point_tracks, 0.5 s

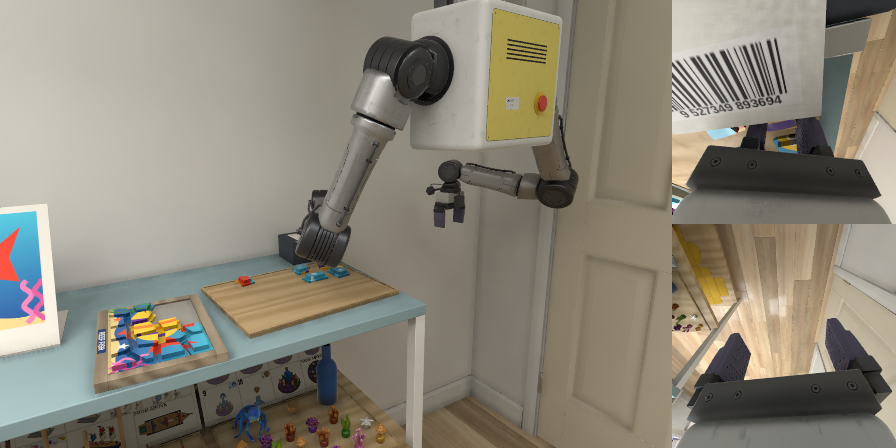R 389 -9 1531, 2 97 23, 77 -16 62, 94. L -28 107 1308, 2 97 22, 99 -5 15, 34. Base. Camera 1287, -2 -97 -23
0: (449.4, 185.6, 1.503)
1: (437.8, 223.0, 1.495)
2: (458.1, 217.7, 1.566)
10: (324.6, 219.4, 1.281)
11: (334.7, 258.8, 1.312)
12: (316.4, 259.9, 1.304)
base: (0.000, 0.000, 0.000)

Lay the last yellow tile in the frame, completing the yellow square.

0: (449.5, 185.6, 1.503)
1: (437.8, 223.0, 1.495)
2: (458.1, 217.7, 1.566)
10: (320.4, 209.8, 1.263)
11: (330.0, 249.9, 1.294)
12: (312.8, 251.0, 1.287)
